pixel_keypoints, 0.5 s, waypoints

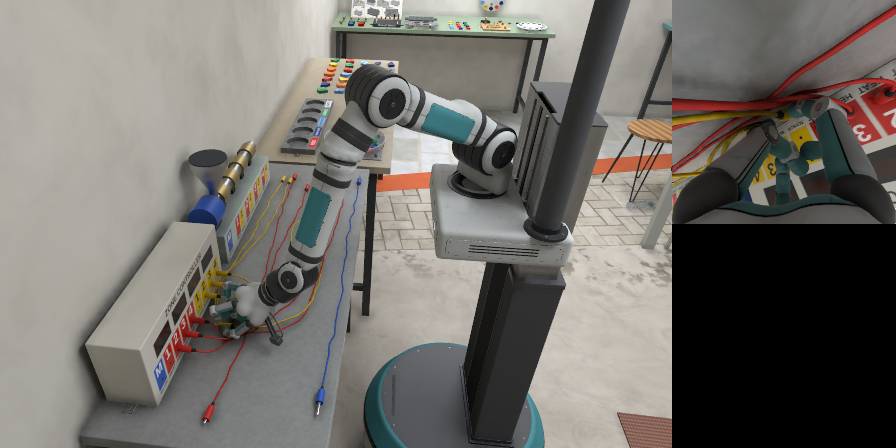R -260 234 1182, -71 50 49, -68 -67 -30, 38, tips 0 28 100, 19 -5 146, 16 22 107, -17 21 107, -19 -5 146. Base. Camera 872, 0 -83 -56

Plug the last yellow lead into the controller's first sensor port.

R423613501401656501381631500t500500501i492501500m500500500r500501500l511501499 B500500500
